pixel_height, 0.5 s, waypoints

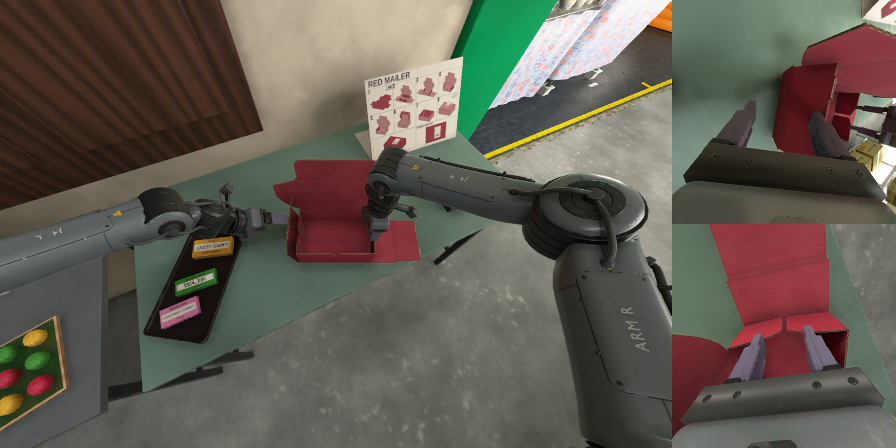R 118 654 331, 0 100 1, 0 1 -100, 54. L -189 599 320, 43 82 38, 89 -47 1, 74. Base. Head 0 62. Camera 740, 0 88 47, 100 0 0

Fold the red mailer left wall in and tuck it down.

R372230080499500500501 L301228103500501518501 B500500500
